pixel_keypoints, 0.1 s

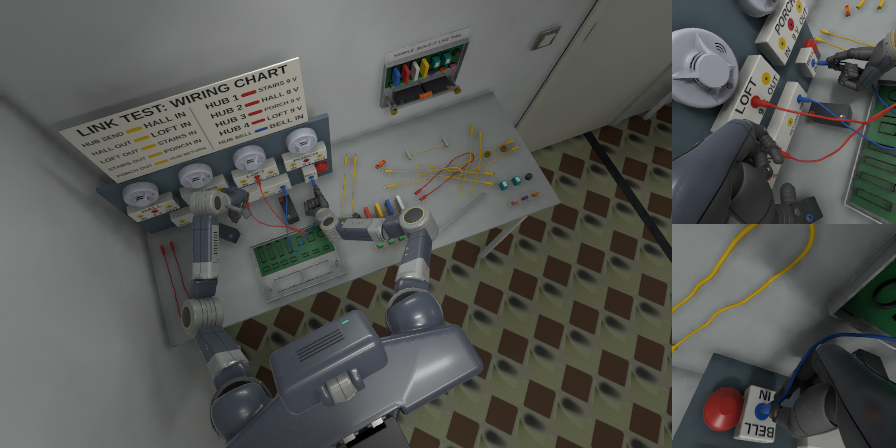R -75 -124 1541, -27 -89 36, -22 42 88, 0, tips 15 35 125, 17 52 126, 7 45 63, -10 42 57, -22 42 52. L -308 -37 1370, -2 51 86, -31 81 -49, 13, tips 17 -27 107, 17 -67 108, 6 -43 74, -10 -40 66, -22 -39 60. Base. Camera 1474, -3 -36 -93

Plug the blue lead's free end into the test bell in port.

R487491501479445501478449501t501509498i502491497m500500500r500500500l501499501 L399450500402490498408474502t500500500i500500500m500500500r500500500l500500500 B500500500
